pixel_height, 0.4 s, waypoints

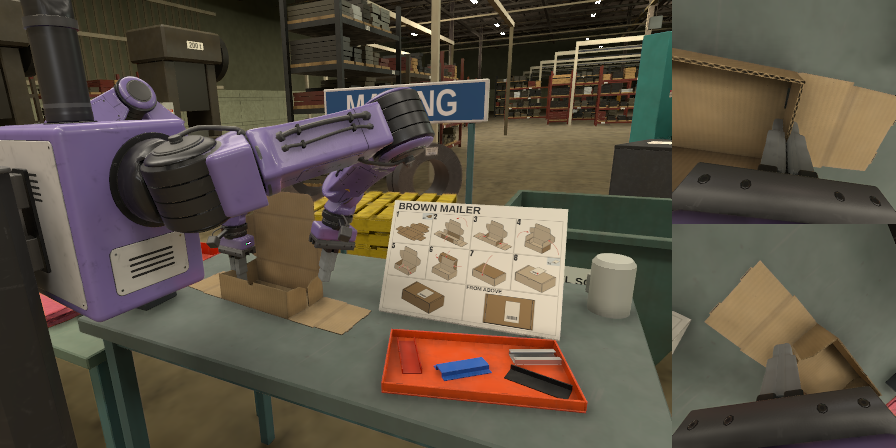R -43 377 923, -25 97 0, -89 -23 -39, 0. L -283 442 1086, 0 100 0, -82 0 57, 6. Base. Camera 476, -1 27 96, 100 4 0

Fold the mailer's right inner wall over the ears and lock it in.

R344282092498539514500 L239277033500500500494 B500500500
